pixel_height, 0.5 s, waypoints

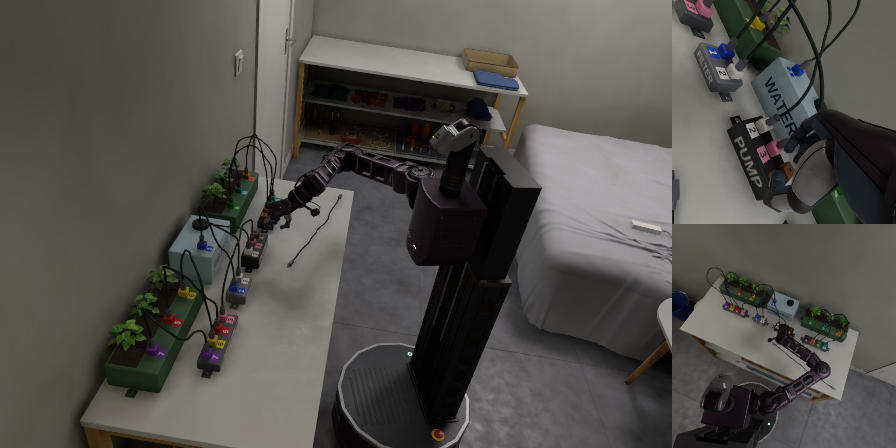R -83 958 1327, -12 98 13, -94 -7 -33, 14, tips 14 21 91, 14 58 91, 5 37 62, -8 34 55, -18 33 50. Base. Camera 1075, 7 57 82, 99 -12 0

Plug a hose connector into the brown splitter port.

R280235097454549490501t500499500i500500500m500500500r500500500l500500499 B500500500
